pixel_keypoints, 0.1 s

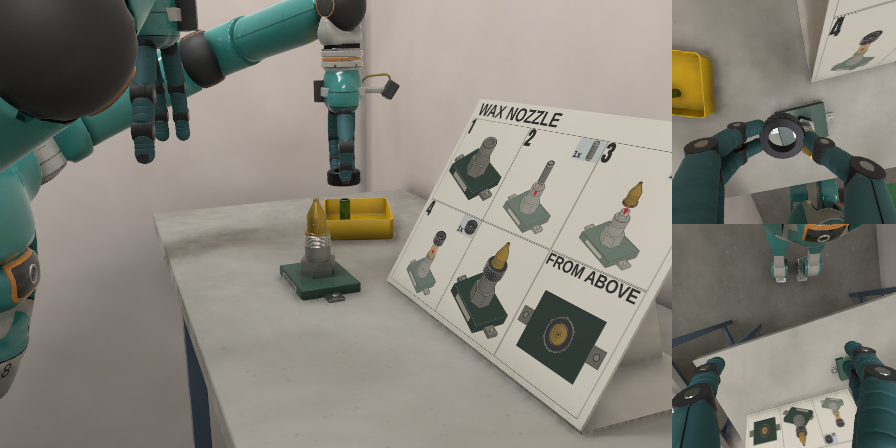R -179 -89 648, 2 96 27, -8 -27 96, 126, tips 0 -75 146, 12 74 147, -12 74 147. L 12 -83 965, 2 96 27, 6 27 -96, 40, tips 0 28 145, 12 -28 146, -12 -29 146. Base. Camera 342, -2 -96 -27

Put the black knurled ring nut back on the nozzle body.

R313182500 L486298467489427475489418462t500475491i500521494m500521494 B500500500
